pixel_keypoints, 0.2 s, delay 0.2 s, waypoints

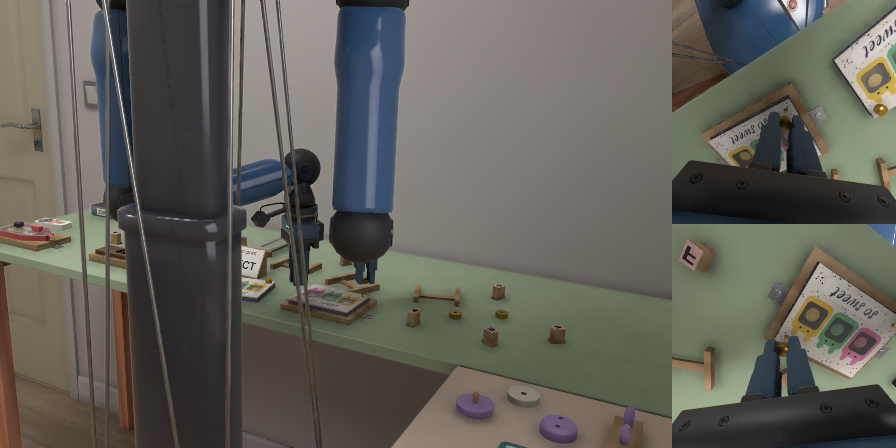R 59 107 1377, -3 97 25, -98 2 -20, 13. L -75 108 1360, -4 97 25, -37 -25 90, 13. Base. Camera 516, 3 -97 -25

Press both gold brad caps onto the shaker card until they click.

R530496501532580500523580502 L463492500460577496464580505 B500500500
